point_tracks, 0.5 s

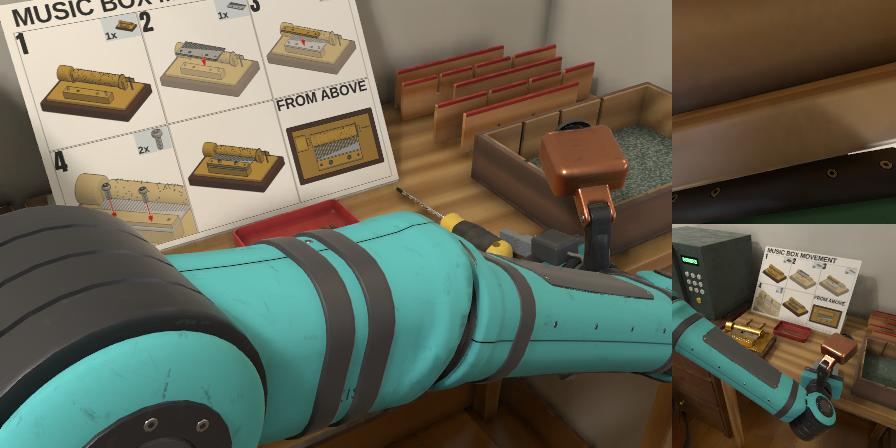R 175 28 857, -53 -28 80, -84 31 -44, 47. Camera 524, -2 -83 -56
0: (572.7, 284.5, 0.761)
1: (512.0, 238.0, 0.872)
2: (467.2, 257.4, 0.842)

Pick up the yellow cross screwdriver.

0: (569.9, 284.1, 0.762)
1: (497.2, 242.4, 0.865)
2: (477.3, 251.3, 0.851)
